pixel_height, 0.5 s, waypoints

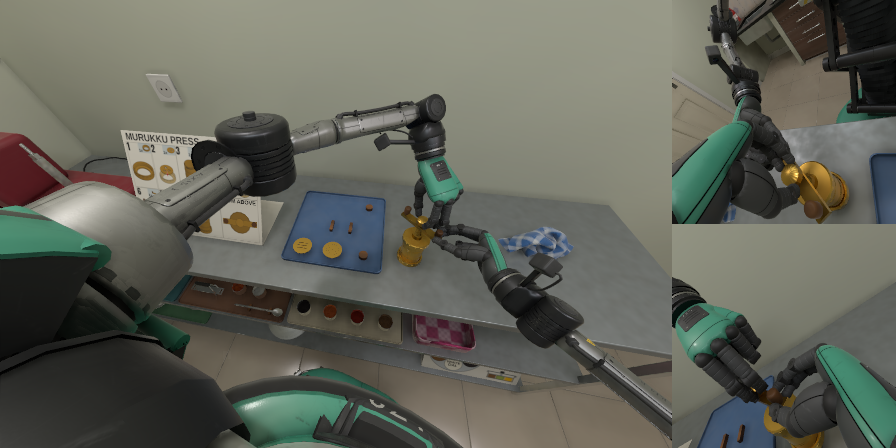R 229 410 310, -76 30 58, 61 -1 79, 11, tips 16 33 124, 23 59 125, 7 59 125, -10 43 55, -22 42 51. L 196 392 351, 1 100 0, -38 0 93, 22, tips 15 -28 124, 24 -65 126, 7 -64 125, -10 -42 56, -22 -41 51. Base. Head 23 46. Camera 559, -2 76 65, 100 3 0

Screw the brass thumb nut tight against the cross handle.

R440236149500500500489t500516495i499494497m499492496r500500500l500500500 L424213179500416500508t500504500i499496500m500496500r500501504l500501503 B500500500
